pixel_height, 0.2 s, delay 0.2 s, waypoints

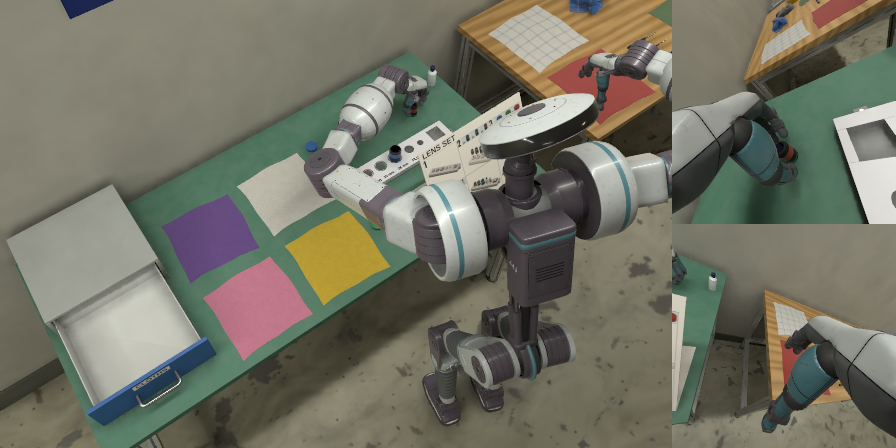R 745 1460 1403, 0 100 0, -14 0 99, 119, tips 21 -14 152, 30 130 154, 6 130 155. L 208 1698 1571, 0 100 1, -62 0 -78, 50, tips 22 -23 153, 30 -94 154, 6 -92 154. Base. Camera 1742, -4 85 53, 100 5 0

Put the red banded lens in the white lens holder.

R592088282500500500500t500500500i500500500 L413106044500500500489t500497500i500506500m500507500 B499500500
